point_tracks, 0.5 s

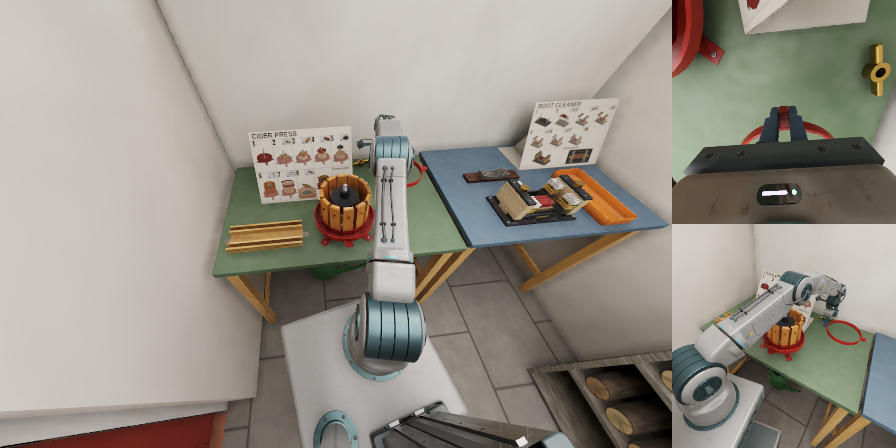R 183 -236 1018, -1 60 80, -12 -80 59, 13. Base. Camera 763, 0 -60 -80
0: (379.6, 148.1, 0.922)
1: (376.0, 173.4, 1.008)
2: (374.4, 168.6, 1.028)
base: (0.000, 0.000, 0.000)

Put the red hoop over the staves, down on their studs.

0: (368.6, 128.9, 0.797)
1: (365.6, 158.7, 0.887)
2: (364.6, 155.6, 0.899)
